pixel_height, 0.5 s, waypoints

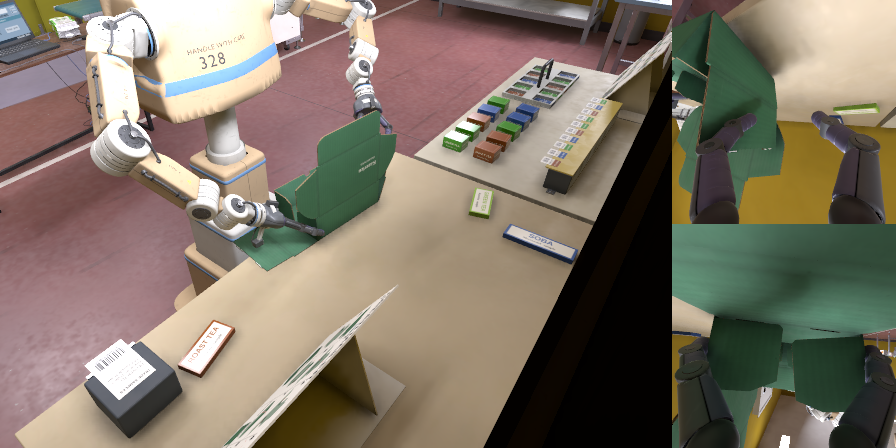R -101 802 989, 65 53 55, -68 7 73, 126, tips 0 -89 137, 0 95 133. L 116 704 1226, 20 63 -75, 90 19 40, 65, tips 0 41 146, 0 -41 147. Base. Camera 831, 0 64 77, 100 1 0

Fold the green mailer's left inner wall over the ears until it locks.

R300218028500500500500t500514507i500481510 L368144132500497506501t500499500i500499499 B500500500
